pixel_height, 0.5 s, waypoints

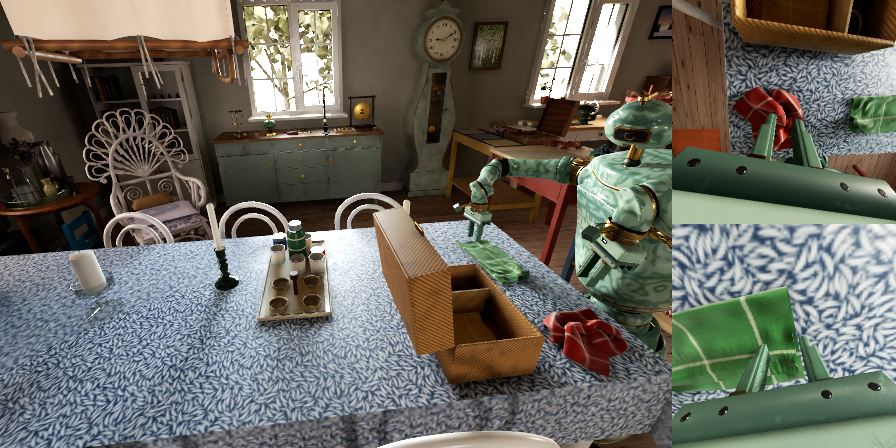R 555 647 1160, 1 100 -4, -22 4 97, 40. L 582 465 619, -14 98 15, 4 -14 99, 22. Base. Camera 683, -1 44 90, 100 3 0

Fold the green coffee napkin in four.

R472241009500500500500 L587276219
